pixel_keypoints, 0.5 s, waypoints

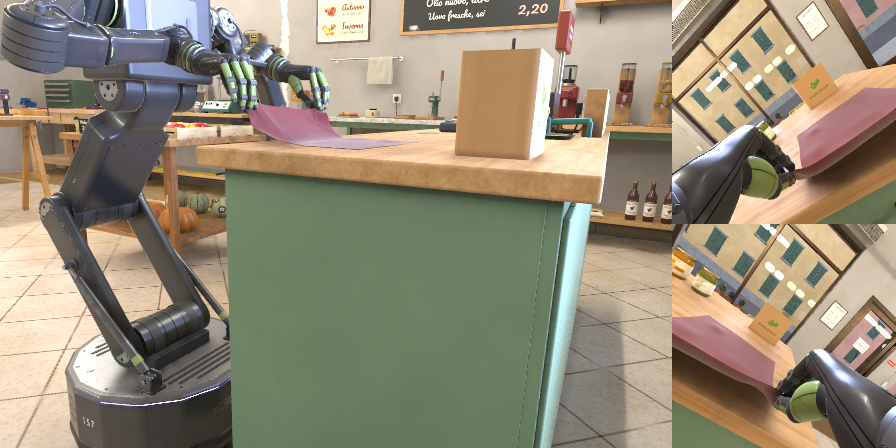R -173 -240 985, 42 90 -3, 76 -38 -53, 0, tips 15 39 125, 21 51 126, 3 51 126, -12 47 121, -28 49 109. L -45 -289 1204, 42 91 -4, -77 38 51, 0, tips 15 -38 125, 22 -52 126, 5 -46 125, -12 -47 122, -27 -49 110. Camera 948, 2 -97 -23

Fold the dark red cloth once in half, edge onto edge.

R424192445427290469438286466t502516494i499488495m501496498l500501500 L492219453496297472503295472t501482494i498511496m500503499r500499500l500500500
